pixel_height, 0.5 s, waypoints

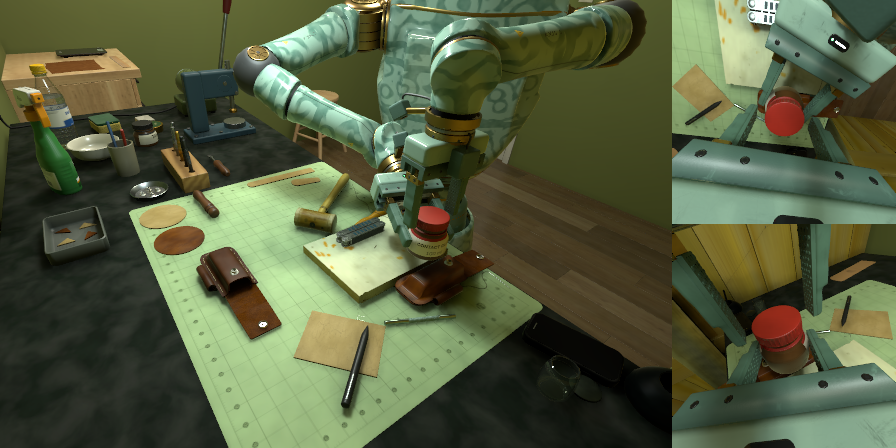R 154 331 466, 24 34 -91, -97 0 -26, 61. L 153 287 463, -1 100 0, 87 1 49, 72. Camera 421, 2 56 83, 100 -3 0

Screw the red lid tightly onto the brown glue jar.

R426234090500500500490 L431211135500499500470
